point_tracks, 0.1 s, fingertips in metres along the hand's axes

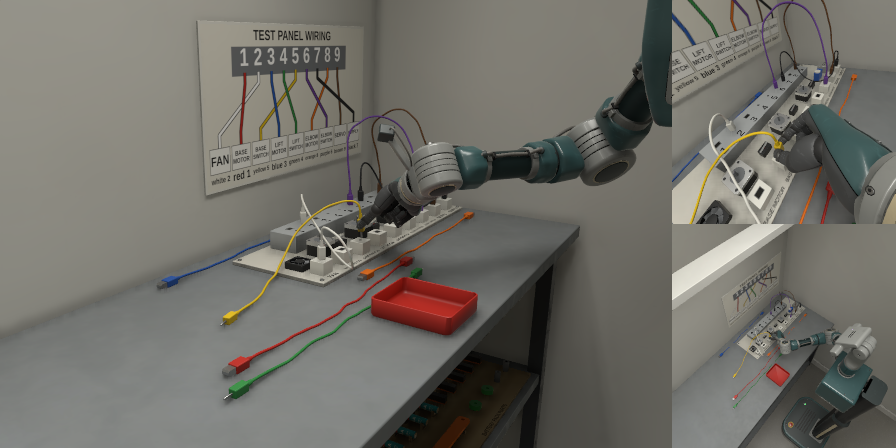R 54 -5 1204, -67 61 42, 32 -27 91, 1, tips 15 36 124, 16 57 126, 7 45 62, -10 43 55, -22 42 50. Base. Camera 399, 1 -96 -28
0: (409.8, 179.0, 1.154)
1: (362.1, 221.7, 1.194)
2: (365.2, 218.8, 1.213)
3 thumb: (0.015, 0.036, 0.124)
4 index: (0.016, 0.057, 0.126)
5 middle: (0.007, 0.045, 0.062)
6 ring: (-0.010, 0.043, 0.055)
7 little: (-0.022, 0.042, 0.050)
base: (0.000, 0.000, 0.000)

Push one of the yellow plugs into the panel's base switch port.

0: (409.8, 180.6, 1.155)
1: (361.9, 223.0, 1.194)
2: (364.9, 220.3, 1.213)
3 thumb: (0.018, 0.050, 0.119)
4 index: (0.018, 0.043, 0.121)
5 middle: (0.006, 0.045, 0.062)
6 ring: (-0.011, 0.043, 0.056)
7 little: (-0.022, 0.042, 0.051)
